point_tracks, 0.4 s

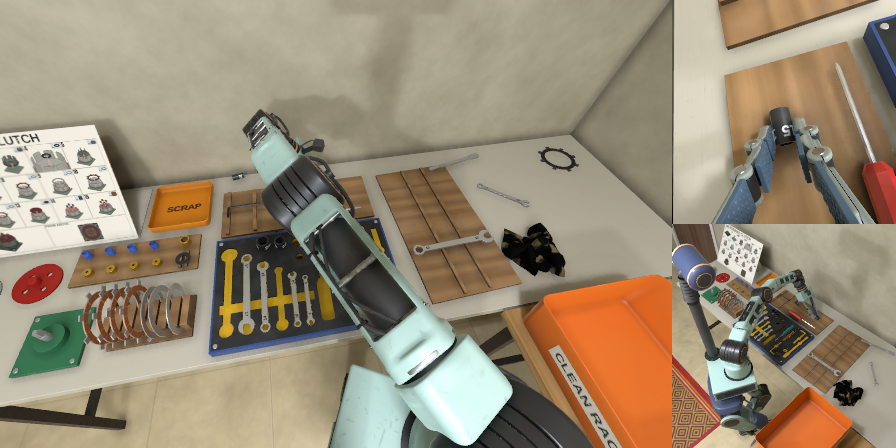R -15 -108 891, 57 41 72, 19 78 -59, 22. Base. Camera 679, 0 -61 -80
0: (304.6, 165.6, 0.805)
1: (328.7, 182.4, 0.903)
2: (331.2, 192.3, 0.878)
base: (0.000, 0.000, 0.000)

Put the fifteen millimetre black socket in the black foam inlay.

0: (304.6, 157.9, 0.782)
1: (328.7, 177.6, 0.879)
2: (330.7, 185.5, 0.860)
